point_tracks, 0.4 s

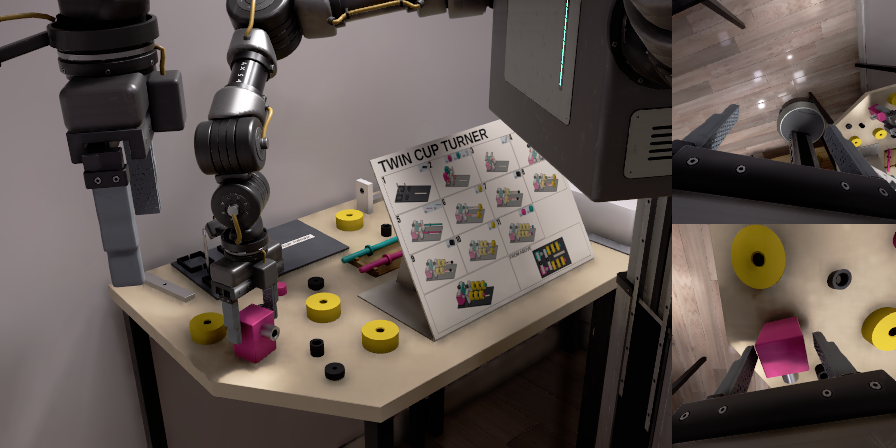R -127 151 1149, 4 91 42, 59 -36 73, 72. L -146 4 551, 4 91 42, -12 -41 90, 110. Camera 668, -4 -91 -42
0: (245.5, 252.0, 1.098)
1: (231.7, 335.5, 1.116)
2: (271.6, 308.2, 1.182)
10: (109.3, 67.0, 0.500)
11: (145.9, 195.5, 0.609)
12: (124.6, 270.3, 0.492)

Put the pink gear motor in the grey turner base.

0: (245.2, 251.8, 1.098)
1: (240.4, 329.1, 1.130)
2: (263.0, 313.7, 1.167)
10: (109.5, 67.0, 0.500)
11: (146.1, 195.6, 0.609)
12: (124.8, 270.4, 0.492)
